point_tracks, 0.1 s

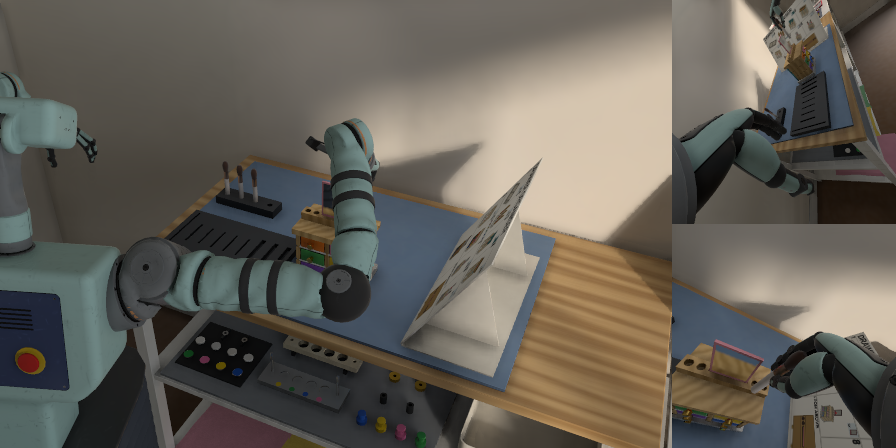R 43 -67 1406, -19 70 69, 66 -43 62, 0, tips 13 33 104, 21 50 107, 5 41 103. L -585 -142 1539, 7 81 59, -98 16 -11, 69, tips 12 1 105, 18 -80 105, 3 -80 105. Base. Camera 1799, 2 -82 -58
0: (369.8, 143.7, 1.324)
1: (353.2, 191.7, 1.400)
2: (359.5, 187.8, 1.413)
3: (0.013, 0.033, 0.104)
4: (0.021, 0.050, 0.107)
5: (0.005, 0.041, 0.103)
10: (55.0, 110.3, 1.468)
11: (51.2, 162.1, 1.534)
12: (92.0, 156.0, 1.543)
13: (0.012, 0.001, 0.105)
14: (0.018, -0.080, 0.105)
15: (0.003, -0.080, 0.105)
base: (0.000, 0.000, 0.000)

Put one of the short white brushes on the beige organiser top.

0: (378.7, 151.4, 1.348)
1: (361.6, 197.8, 1.425)
2: (367.6, 193.8, 1.438)
3: (0.015, 0.047, 0.098)
4: (0.017, 0.034, 0.101)
5: (0.005, 0.042, 0.104)
10: (55.2, 110.4, 1.470)
11: (51.5, 162.2, 1.535)
12: (92.1, 156.0, 1.545)
15: (0.004, -0.080, 0.105)
